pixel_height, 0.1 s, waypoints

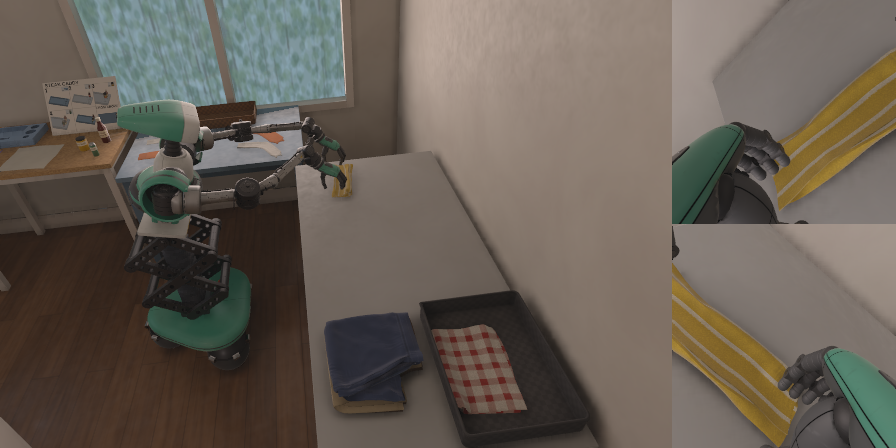R -83 1127 1703, 1 100 2, 99 -1 11, 56, tips 15 11 124, 21 82 125, 4 82 125, -13 82 121, -28 84 110. L -85 1130 1906, 0 100 1, -100 0 5, 56, tips 15 -11 124, 21 -82 125, 4 -82 125, -13 -83 122, -28 -85 110. Base. Camera 1173, -4 62 78, 100 6 0

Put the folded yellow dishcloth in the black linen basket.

R333187032500499500499t500500500i500500500m500500500r500500500l500500500 L333164030500500499501t500500500i500500500r500500500l500500500 B500500500
